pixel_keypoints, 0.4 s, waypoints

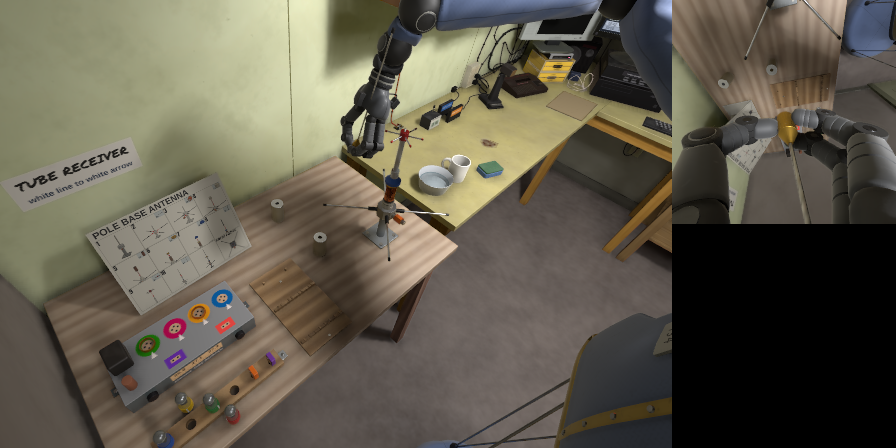R 44 -194 959, -34 77 54, 48 63 -61, 9, tips 0 -17 158, 15 18 160, -15 10 160. Base. Camera 1837, 6 -67 -74

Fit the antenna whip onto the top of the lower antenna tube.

R567292510545354509548360514t500504498i500493496m500498499 B500500500
